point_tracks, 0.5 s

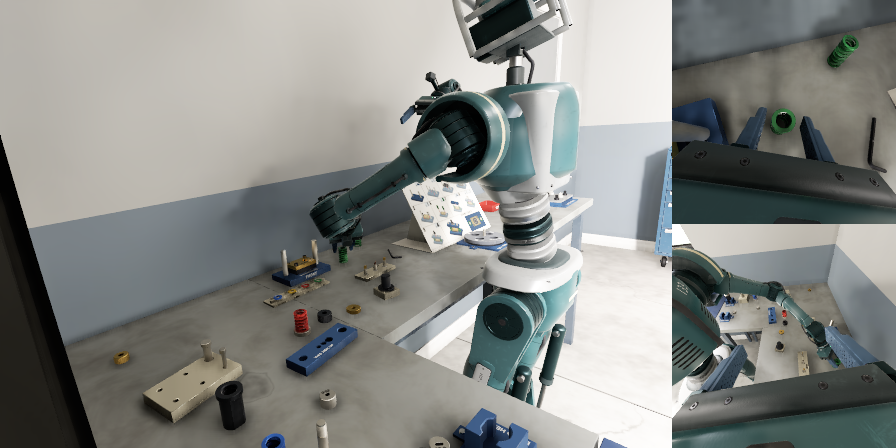R 264 -325 1175, -58 63 -51, -76 -21 61, 110. L 24 84 1327, -6 58 81, 98 -13 16, 48. Base. Camera 461, -8 -97 -24
0: (436.2, 101.5, 1.236)
1: (438.6, 120.2, 1.135)
2: (401.2, 118.6, 1.215)
10: (344.4, 227.3, 1.229)
11: (351.1, 245.4, 1.332)
12: (332.4, 248.1, 1.321)
base: (0.000, 0.000, 0.000)

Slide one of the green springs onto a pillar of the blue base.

10: (344.5, 227.7, 1.231)
11: (345.6, 246.5, 1.330)
12: (337.9, 247.7, 1.326)
